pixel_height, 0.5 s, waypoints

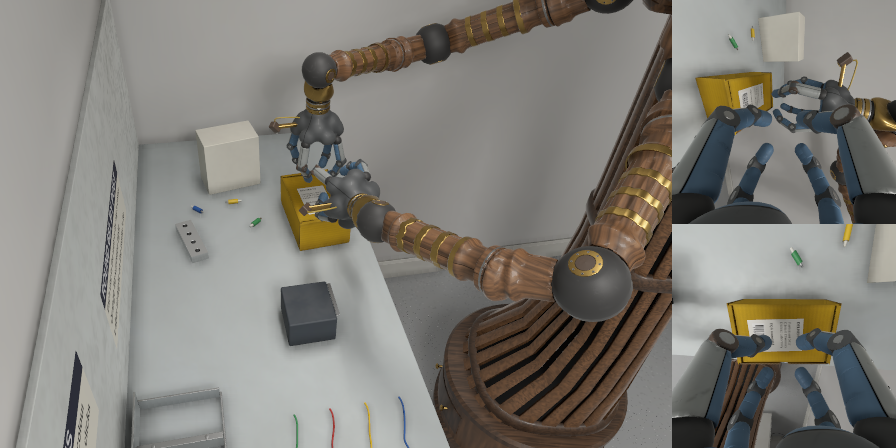R -8 916 1282, 0 100 0, 46 0 89, 55, tips 0 -38 179, 38 -1 179, 0 37 179, -37 0 179. L 39 844 1120, -28 37 89, -75 -66 4, 55, tips 0 37 179, 37 0 178, 0 -37 179, -37 0 179. Base. Camera 1100, 3 65 76, 100 -5 0

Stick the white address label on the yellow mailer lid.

R312144244500500499500t500500499i500501500m500499500r500500500 L334184256500500500501t500500500i500500500m500500500r500500500 B500500500
